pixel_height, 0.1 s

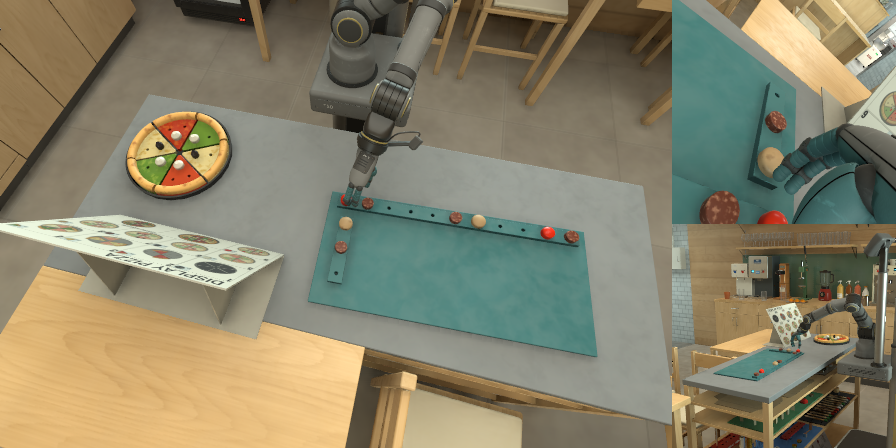R 48 696 398, 0 100 0, -56 0 -83, 44, tips 12 11 104, 18 68 105, 4 67 105. Base. Camera 763, -1 91 42, 100 1 0

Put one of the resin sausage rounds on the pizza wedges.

R368196061500500500499t500500500i500499500m500500500 B500500500
